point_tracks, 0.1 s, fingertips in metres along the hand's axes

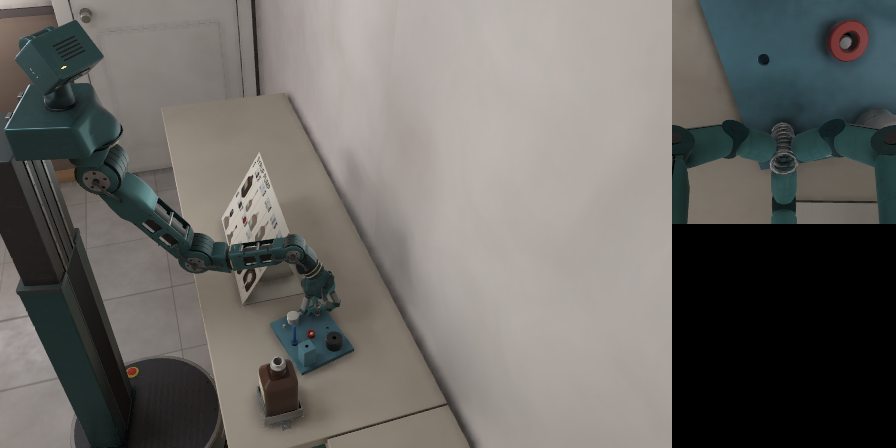R -56 254 1747, -4 75 66, -98 -16 12, 14, tips 0 -15 135, 13 7 135, -14 8 135. Base. Camera 1377, 3 -75 -66
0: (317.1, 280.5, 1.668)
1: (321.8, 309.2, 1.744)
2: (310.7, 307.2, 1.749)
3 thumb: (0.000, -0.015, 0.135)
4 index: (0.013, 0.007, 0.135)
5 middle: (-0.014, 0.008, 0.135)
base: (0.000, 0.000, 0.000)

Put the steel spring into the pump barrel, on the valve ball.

0: (317.1, 278.5, 1.662)
1: (319.7, 306.9, 1.740)
2: (312.9, 305.7, 1.742)
3 thumb: (0.000, -0.011, 0.133)
4 index: (0.008, 0.005, 0.132)
5 middle: (-0.009, 0.005, 0.132)
